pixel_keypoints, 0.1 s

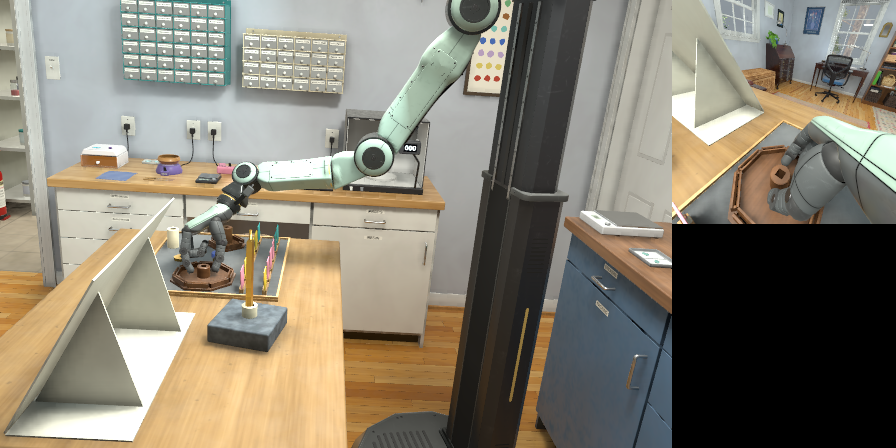R -332 105 1422, 7 99 -16, -96 2 -27, 24, tips 19 27 148, 20 87 150, 8 52 89, -13 48 79. Base. Camera 601, 6 -95 -31

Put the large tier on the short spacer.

R367492500375562500360563501t500504500i500496500m500500500r500500500 B500500500
